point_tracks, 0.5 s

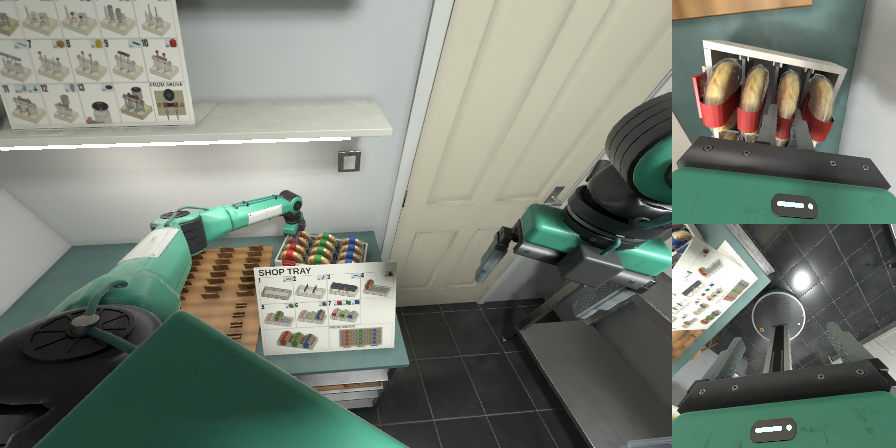R 271 91 320, 0 73 68, 90 30 -32, 110. L -168 70 980, 1 73 69, 19 -67 71, 17. Base. Head 26 43. Camera 810, 0 -73 -68
0: (595.7, 226.6, 0.238)
1: (477.8, 271.3, 0.341)
2: (587.1, 307.9, 0.299)
10: (292.0, 218.5, 0.898)
11: (297.2, 236.2, 0.993)
12: (294.5, 242.4, 0.967)
base: (0.000, 0.000, 0.000)
head: (0.455, 0.750)

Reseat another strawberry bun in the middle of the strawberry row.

0: (595.6, 226.6, 0.238)
1: (477.8, 271.3, 0.341)
2: (587.1, 307.9, 0.299)
10: (292.0, 218.2, 0.901)
11: (297.7, 234.6, 1.002)
12: (293.9, 243.4, 0.964)
head: (0.453, 0.749)
